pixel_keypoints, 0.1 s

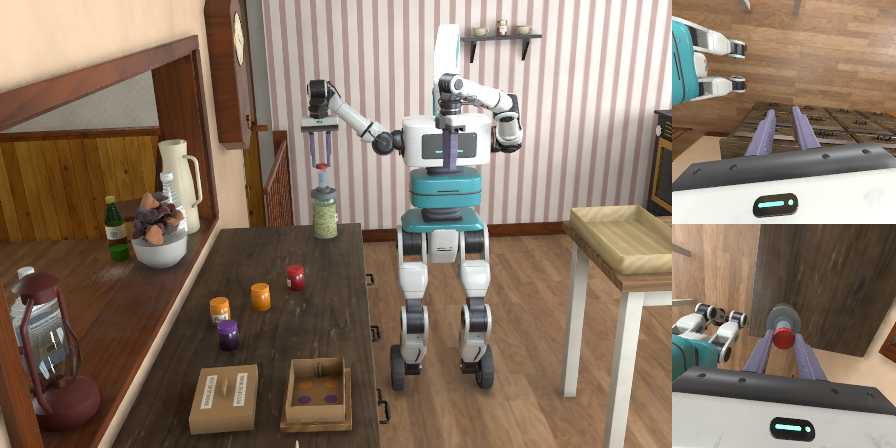R -51 -214 2212, 4 94 35, -100 6 -4, 40. L 367 -191 2027, 5 94 34, 23 32 -92, 32. Base. Camera 837, -5 -94 -35

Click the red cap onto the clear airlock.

R483360501491410501478411501 L612356500615413500609408500
